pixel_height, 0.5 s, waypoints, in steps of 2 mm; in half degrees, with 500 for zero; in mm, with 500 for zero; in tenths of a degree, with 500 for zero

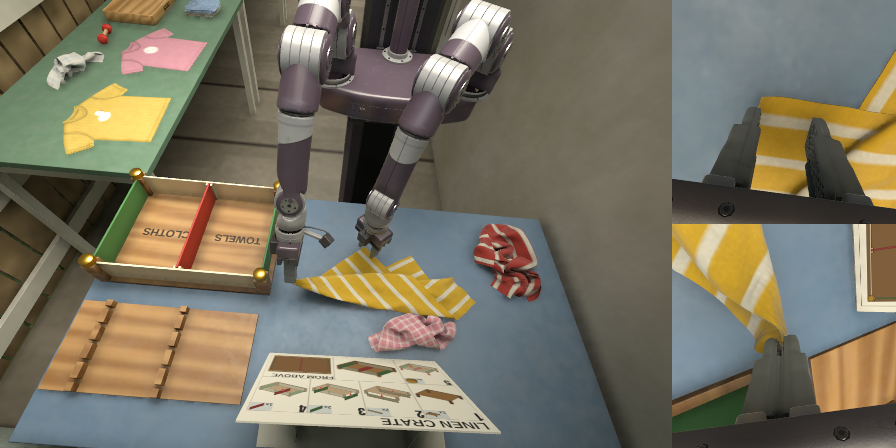R -69 736 325, -2 91 -42, -5 -42 -91, 3. L 148 801 452, 0 100 0, 63 0 -77, 38. Base. Camera 1644, 5 83 55, 100 -6 0

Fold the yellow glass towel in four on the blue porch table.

R290275454500500500503 L367248419500500500500 B500500500
